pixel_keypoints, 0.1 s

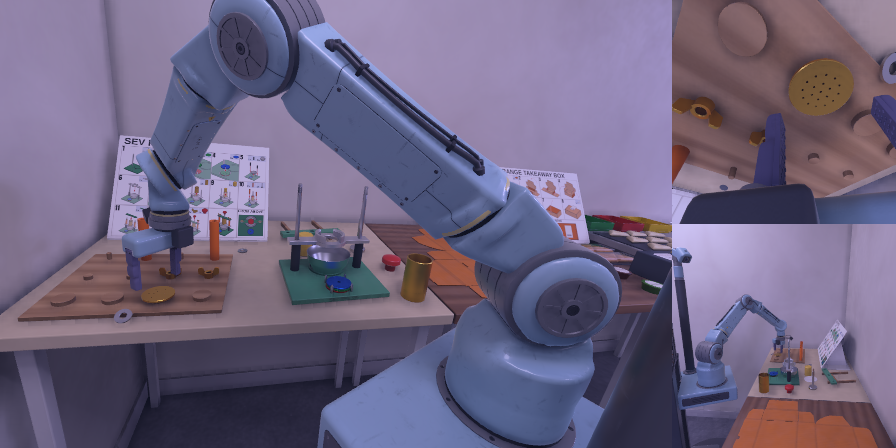R -318 87 599, -12 95 30, -45 22 -86, 65. Base. Camera 351, 10 -95 -30

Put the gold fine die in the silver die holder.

R334483503355561502315583503 B500500500
